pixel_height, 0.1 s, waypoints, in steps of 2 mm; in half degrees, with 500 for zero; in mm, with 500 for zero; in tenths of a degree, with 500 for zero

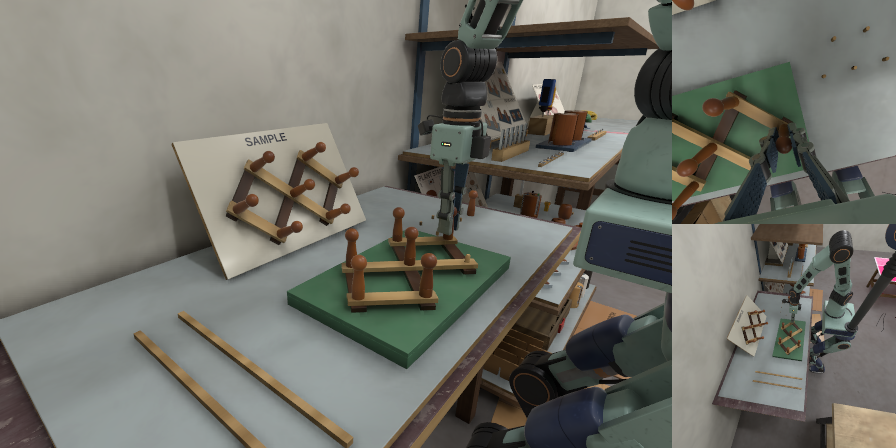R 217 261 696, 0 100 1, 66 0 75, 19. Base. Camera 1073, 0 36 93, 100 0 0

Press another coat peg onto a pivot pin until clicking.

R448220406499499500481 B500500500
